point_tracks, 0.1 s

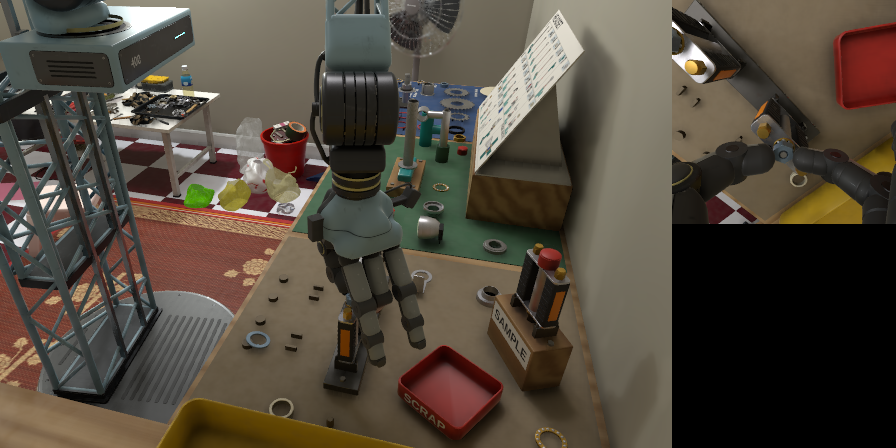R 24 104 717, 0 84 54, 49 47 -73, 15, tips 0 -21 157, 30 110 169, 0 18 159, -30 108 170. Base. Camera 1359, 0 -84 -54
0: (353.8, 225.5, 0.652)
1: (345.4, 289.6, 0.730)
2: (358.3, 304.0, 0.704)
3: (0.000, -0.021, 0.157)
4: (0.030, 0.110, 0.169)
5: (0.000, 0.018, 0.159)
6: (-0.030, 0.108, 0.170)
base: (0.000, 0.000, 0.000)

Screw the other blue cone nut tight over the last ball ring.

0: (353.9, 226.5, 0.653)
1: (341.5, 291.3, 0.729)
2: (362.3, 303.8, 0.706)
3: (0.000, -0.024, 0.157)
5: (0.000, 0.020, 0.159)
6: (-0.030, 0.108, 0.169)
